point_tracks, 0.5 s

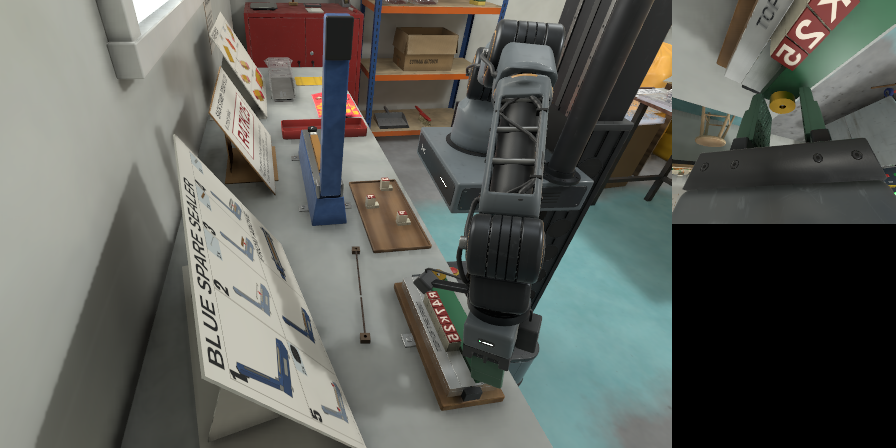R 209 186 508, 14 85 51, 54 -49 68, 34. Base. Camera 511, 3 -79 -61
0: (497.8, 293.6, 0.447)
1: (485.0, 376.7, 0.489)
2: (495.4, 346.6, 0.526)
base: (0.000, 0.000, 0.000)

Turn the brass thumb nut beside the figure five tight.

0: (513.8, 299.4, 0.439)
1: (485.8, 377.0, 0.490)
2: (486.3, 343.3, 0.531)
